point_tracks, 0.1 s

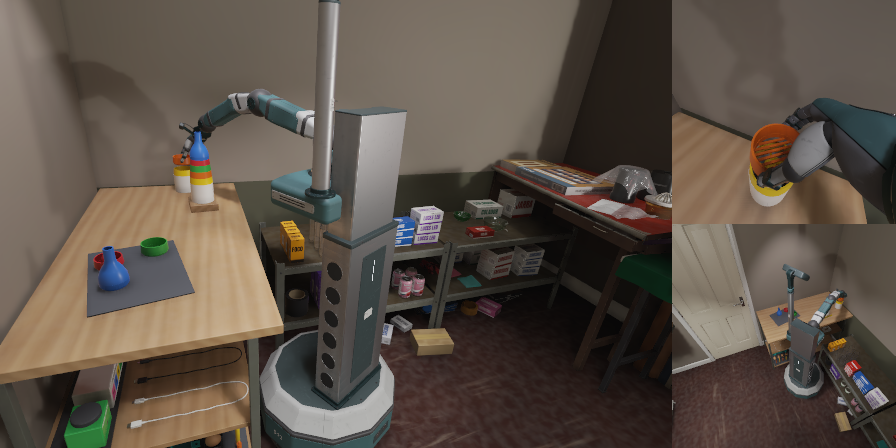R -704 -306 1724, -52 83 18, -32 -39 86, 77, tips 16 0 125, 20 92 126, 4 93 125. Base. Camera 1403, 6 -92 -40
0: (193.8, 133.5, 1.702)
1: (181.7, 159.0, 1.682)
2: (182.2, 153.9, 1.766)
3: (0.016, 0.000, 0.125)
4: (0.020, 0.092, 0.126)
5: (0.004, 0.093, 0.125)
base: (0.000, 0.000, 0.000)

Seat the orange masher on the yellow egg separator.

0: (194.0, 136.2, 1.706)
1: (182.0, 161.3, 1.693)
2: (182.4, 156.8, 1.764)
3: (0.016, 0.017, 0.125)
4: (0.019, 0.082, 0.126)
5: (0.005, 0.087, 0.125)
